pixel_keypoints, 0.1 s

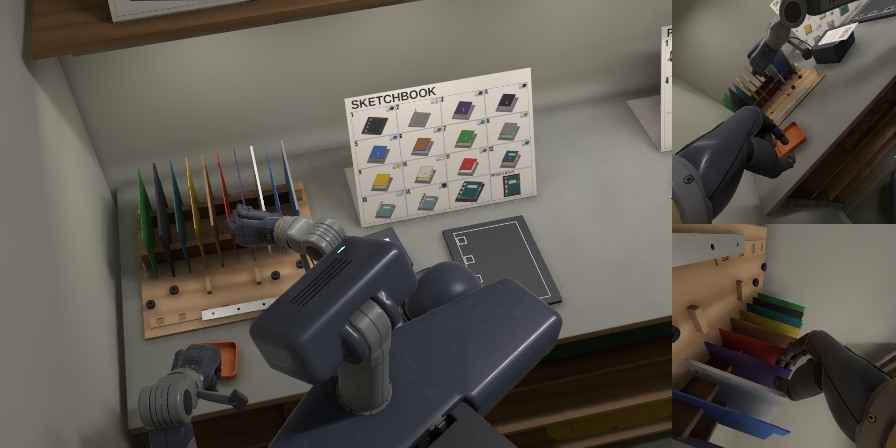R -186 -12 1674, -27 -39 88, -95 23 -20, 11, tips 15 34 124, 23 60 125, 6 60 125, -10 40 66, -21 39 59. L -218 285 1437, 6 52 85, -10 85 -51, 8, tips 15 -31 124, 15 -62 125, 6 -44 74, -10 -40 66, -22 -39 60. Base. Camera 1422, -4 -63 -77

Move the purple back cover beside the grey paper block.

R422525501416489500405493501t500503500i499497500m500501500r500500500l500500499 L366696500378747499381721501t500500500i500499500m500500500r500500500l500500500 B500500500
